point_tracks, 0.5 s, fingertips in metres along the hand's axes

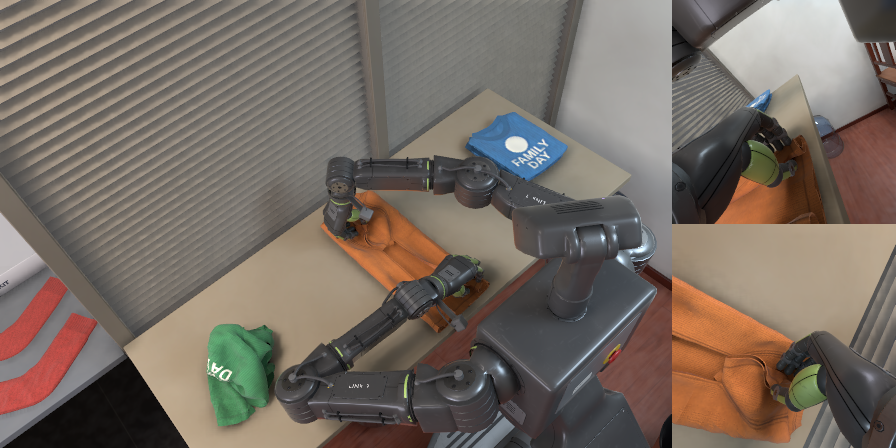R 55 7 1559, 54 17 83, -66 70 28, 22, tips 15 28 124, 21 65 125, 4 65 125, -13 66 121, -28 68 109. L 314 140 1440, 43 30 85, -59 81 1, 22, tips 15 -28 124, 21 -65 125, 4 -66 125, -13 -66 122, -28 -68 109. Base. Camera 1290, -12 -60 -79
0: (331.2, 217.4, 1.460)
1: (362.5, 219.8, 1.553)
2: (351.4, 231.5, 1.565)
3 thumb: (0.015, 0.028, 0.124)
4 index: (0.021, 0.065, 0.125)
5 middle: (0.004, 0.065, 0.125)
6 ring: (-0.013, 0.066, 0.121)
7 little: (-0.028, 0.068, 0.109)
10: (456.6, 270.9, 1.337)
11: (464.6, 290.4, 1.440)
12: (475.3, 275.8, 1.440)
13 thumb: (0.015, -0.028, 0.124)
14 index: (0.021, -0.065, 0.125)
15 middle: (0.004, -0.066, 0.125)
16 ring: (-0.013, -0.066, 0.122)
17 little: (-0.028, -0.068, 0.109)
base: (0.000, 0.000, 0.000)

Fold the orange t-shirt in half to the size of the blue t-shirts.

0: (330.6, 212.1, 1.445)
1: (362.0, 216.5, 1.540)
2: (346.6, 231.4, 1.552)
3 thumb: (0.015, 0.022, 0.124)
4 index: (0.021, 0.072, 0.125)
5 middle: (0.004, 0.072, 0.125)
6 ring: (-0.013, 0.073, 0.122)
7 little: (-0.028, 0.074, 0.109)
10: (455.5, 267.9, 1.323)
11: (459.5, 292.3, 1.424)
12: (473.8, 273.6, 1.427)
13 thumb: (0.015, -0.022, 0.124)
14 index: (0.021, -0.071, 0.125)
15 middle: (0.004, -0.072, 0.125)
16 ring: (-0.013, -0.072, 0.122)
17 little: (-0.028, -0.075, 0.109)
